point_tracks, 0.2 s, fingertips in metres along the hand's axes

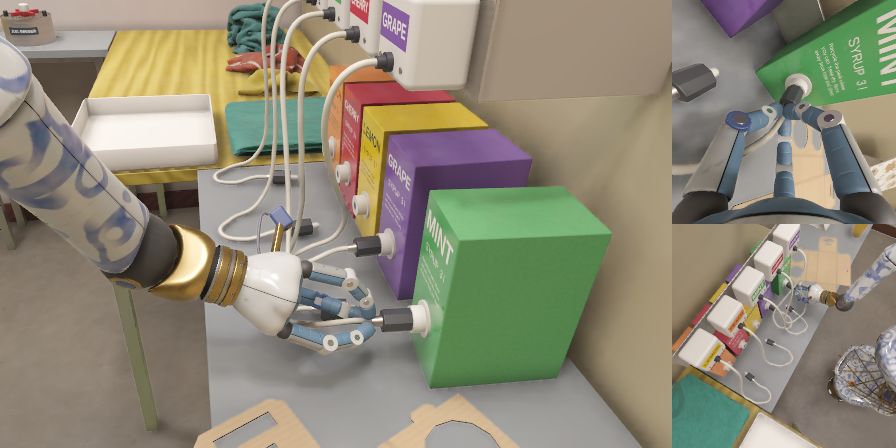R 29 106 596, 88 32 34, 34 6 -94, 4, tips 0 -10 148, 7 3 144, -10 7 148. Camera 474, 4 -85 -53
0: (262.2, 287.0, 0.555)
1: (357.0, 314.1, 0.607)
2: (365.1, 318.9, 0.585)
3 thumb: (0.000, -0.010, 0.148)
4 index: (0.007, 0.003, 0.144)
5 middle: (-0.010, 0.007, 0.148)

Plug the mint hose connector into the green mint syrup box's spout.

0: (262.4, 287.3, 0.555)
1: (357.7, 314.6, 0.605)
2: (364.6, 318.6, 0.587)
3 thumb: (0.000, 0.000, 0.143)
4 index: (0.004, 0.002, 0.143)
5 middle: (0.001, -0.001, 0.142)
